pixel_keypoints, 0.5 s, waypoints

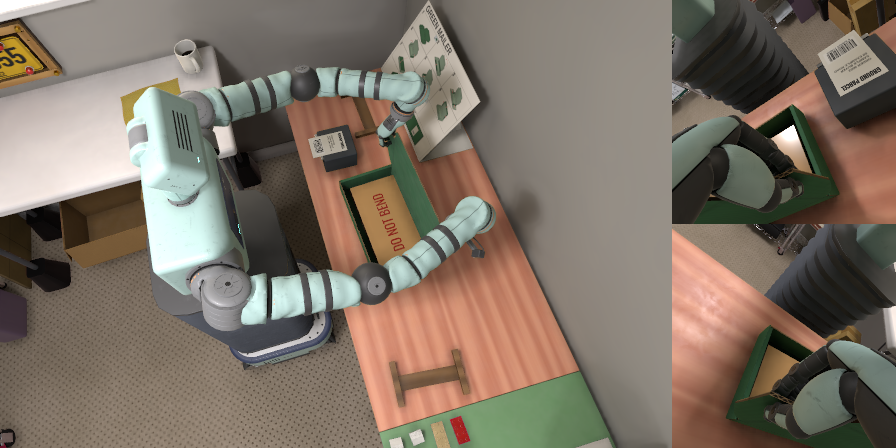R 277 66 1212, 30 38 88, -95 9 29, 0, tips 12 33 103, 18 42 105, 3 47 105. L 161 -256 1356, 25 23 94, 77 -64 -5, 0, tips 12 -34 104, 17 -43 104, 3 -48 105. Base. Camera 2202, -5 -39 -92

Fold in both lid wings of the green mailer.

R596500507604531504596529505t505527485i498484491m501490495 L550351494555371497552380496t505472485i499516491m501511495 B500500500
